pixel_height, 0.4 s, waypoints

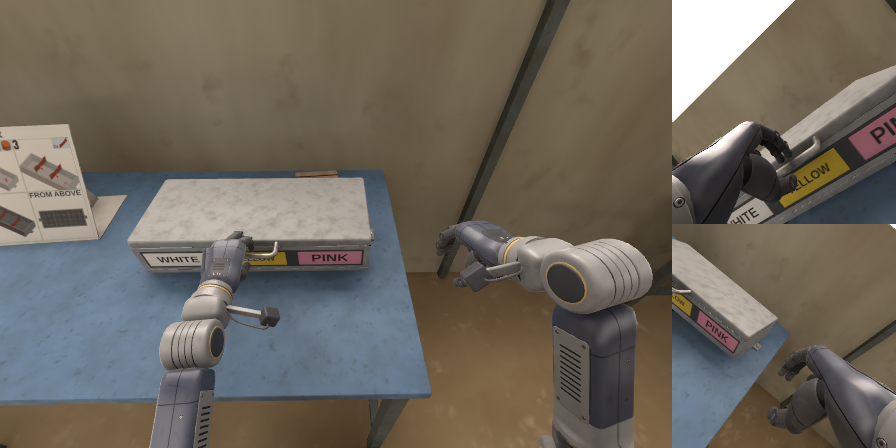R 208 433 327, -11 98 19, -17 -21 96, 46, tips 15 16 124, 24 77 125, 6 78 125, -10 40 66, -22 39 60. L -193 505 404, -1 74 67, 1 67 -74, 23, tips 15 -28 124, 24 -66 125, 6 -66 125, -10 -40 66, -21 -38 59. Base. Head 0 45. Camera 616, 0 71 71, 100 0 0

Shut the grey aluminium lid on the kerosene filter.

R451264183500500500499t500501500i500500500m500500500r500500500l500500500 L242256131500500500501t500500500i499500501m500501500r500500499l500500500 B500500500
